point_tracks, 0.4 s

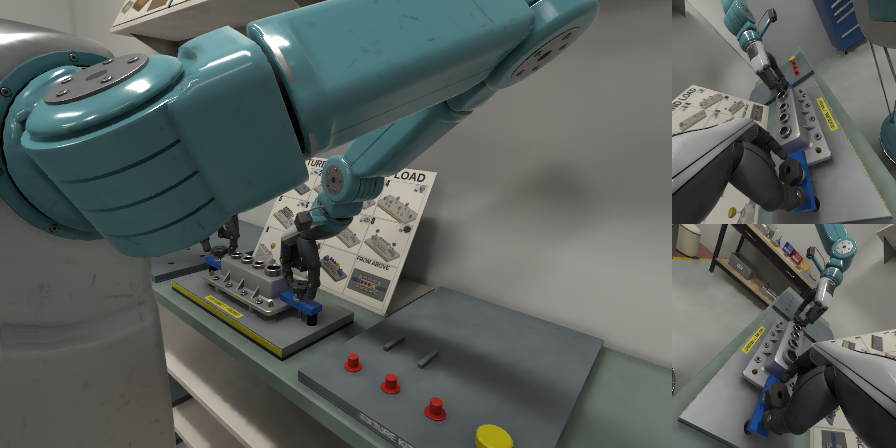R -61 104 663, -4 97 25, -63 -22 75, 29, tips 15 16 125, 15 77 126, 6 43 74. L -249 51 826, -3 97 25, -93 -12 34, 29, tips 15 -16 124, 15 -78 126, 6 -44 74. Base. Camera 355, 4 -97 -25
0: (300.3, 215.4, 0.633)
1: (307.4, 288.5, 0.645)
2: (291.3, 278.8, 0.681)
3: (0.015, 0.016, 0.125)
4: (0.015, 0.077, 0.126)
5: (0.006, 0.043, 0.074)
10: (215.7, 191.4, 0.796)
11: (208.7, 245.3, 0.834)
12: (227.9, 248.6, 0.818)
13: (0.015, -0.016, 0.124)
14: (0.015, -0.078, 0.126)
15: (0.006, -0.044, 0.074)
base: (0.000, 0.000, 0.000)

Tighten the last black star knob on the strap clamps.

0: (300.1, 215.4, 0.632)
1: (309.5, 287.8, 0.648)
2: (289.1, 279.6, 0.678)
5: (0.006, 0.044, 0.074)
10: (215.7, 191.4, 0.796)
11: (207.6, 245.9, 0.830)
12: (228.9, 248.0, 0.822)
15: (0.006, -0.043, 0.073)
